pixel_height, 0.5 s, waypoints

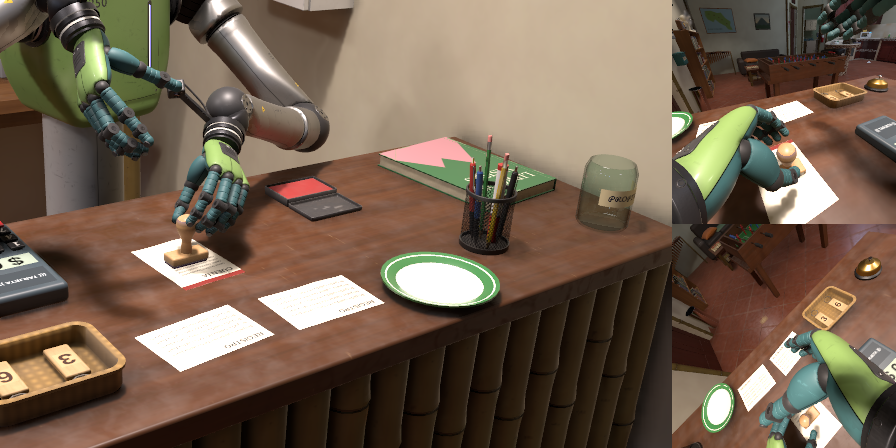R -202 384 1207, 84 54 6, -19 40 -90, 96, tips 15 -12 123, 21 106 124, 4 106 125, -13 107 122, -28 104 102. L -175 572 1303, -41 76 -51, -52 26 82, 48, tips 15 -15 124, 22 -78 125, 4 -78 125, -12 -79 122, -27 -81 109. Camera 644, 3 40 92, 100 -8 0

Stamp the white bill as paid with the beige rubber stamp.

L186218069500499500488t500492500i499508500m500508500r500509500l500508500
